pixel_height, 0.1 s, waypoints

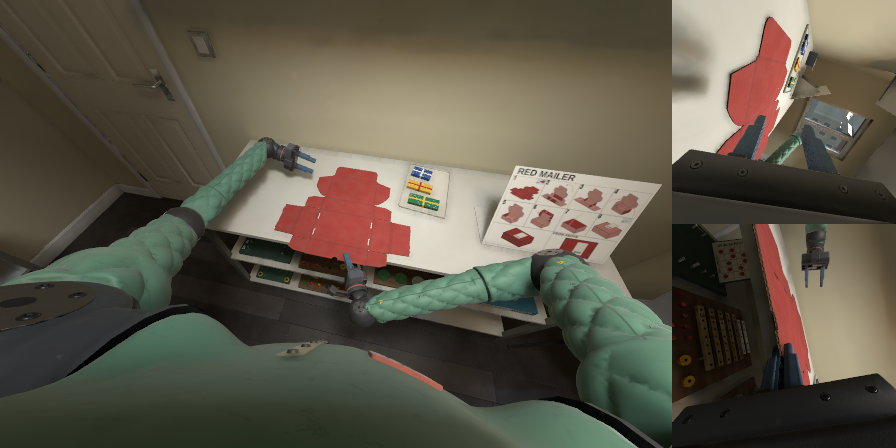R 39 748 379, -21 15 97, 4 -99 16, 3. L -107 660 784, 93 25 -27, 27 -96 2, 49. Base. Head 12 54. Camera 759, 0 82 58, 100 0 0

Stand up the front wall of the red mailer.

R347253035502500512499 L311165099501500500500 B500500501 E503495
